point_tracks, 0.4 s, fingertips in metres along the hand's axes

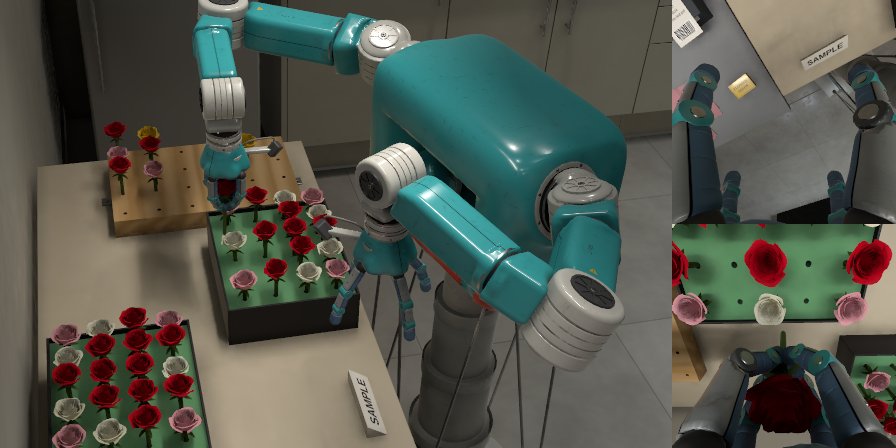R -194 -37 1813, -4 79 61, -54 49 -68, 1, tips 0 -7 123, 6 0 123, 0 8 122, -9 0 122. L 64 107 1431, -3 79 61, -49 -54 68, 126, tips 0 73 123, 73 0 123, 0 -73 123, -73 0 123. Base. Camera 1259, 3 -79 -61
0: (223.2, 145.4, 1.740)
1: (228.9, 199.4, 1.820)
2: (221.6, 205.2, 1.805)
3 thumb: (0.000, -0.007, 0.123)
4 index: (0.006, 0.000, 0.123)
5 middle: (0.000, 0.008, 0.122)
6 ring: (-0.009, 0.000, 0.122)
10: (385.5, 232.3, 1.358)
11: (354.5, 269.8, 1.481)
12: (408.5, 332.0, 1.381)
13 thumb: (0.000, 0.073, 0.123)
14 index: (0.073, 0.000, 0.123)
15 middle: (0.000, -0.073, 0.123)
16 ring: (-0.073, 0.000, 0.123)
base: (0.000, 0.000, 0.000)

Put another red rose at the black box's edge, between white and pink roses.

0: (236.5, 175.4, 1.737)
1: (241.5, 228.5, 1.817)
2: (234.6, 234.2, 1.803)
3 thumb: (0.000, 0.006, 0.116)
4 index: (-0.011, 0.000, 0.112)
5 middle: (0.000, -0.008, 0.112)
6 ring: (0.006, 0.000, 0.113)
10: (385.4, 232.4, 1.358)
11: (354.5, 269.8, 1.482)
12: (408.4, 332.0, 1.382)
